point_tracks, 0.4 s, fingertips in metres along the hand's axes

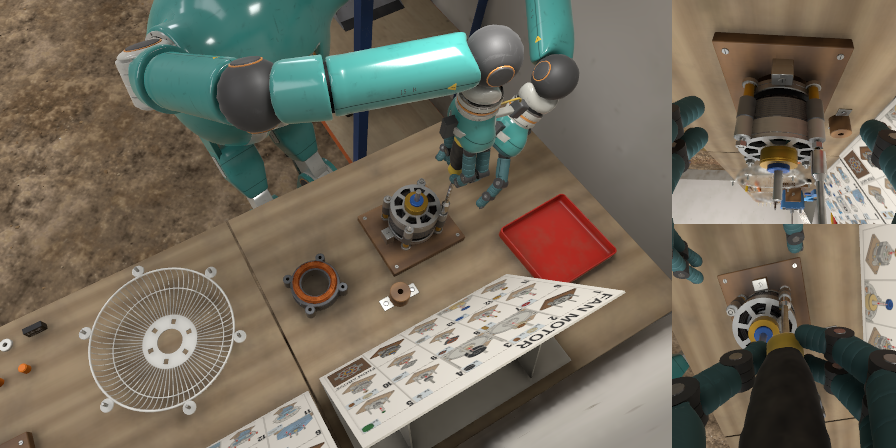R 198 -94 808, 3 47 88, 33 83 -45, 15, tips 0 -17 145, 12 15 145, -12 16 146. L 246 -90 951, -48 64 60, 48 77 -43, 105, tips 0 61 146, 12 -60 147, -12 -61 147. Base. Camera 930, -3 -47 -88
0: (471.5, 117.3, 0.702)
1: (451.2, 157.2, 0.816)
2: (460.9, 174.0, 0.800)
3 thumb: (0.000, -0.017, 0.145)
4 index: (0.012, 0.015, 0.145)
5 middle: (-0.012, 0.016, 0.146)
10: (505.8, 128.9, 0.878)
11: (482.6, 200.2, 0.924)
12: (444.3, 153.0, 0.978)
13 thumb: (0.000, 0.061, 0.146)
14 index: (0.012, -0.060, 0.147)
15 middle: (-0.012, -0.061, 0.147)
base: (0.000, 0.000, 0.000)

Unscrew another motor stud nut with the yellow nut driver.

0: (471.9, 117.2, 0.702)
1: (459.2, 160.7, 0.813)
2: (453.9, 169.7, 0.805)
3 thumb: (0.000, 0.005, 0.135)
4 index: (0.012, -0.003, 0.137)
5 middle: (-0.012, -0.002, 0.138)
10: (505.8, 129.0, 0.878)
11: (482.7, 200.4, 0.924)
12: (444.2, 153.0, 0.978)
13 thumb: (0.000, 0.062, 0.146)
14 index: (0.012, -0.061, 0.147)
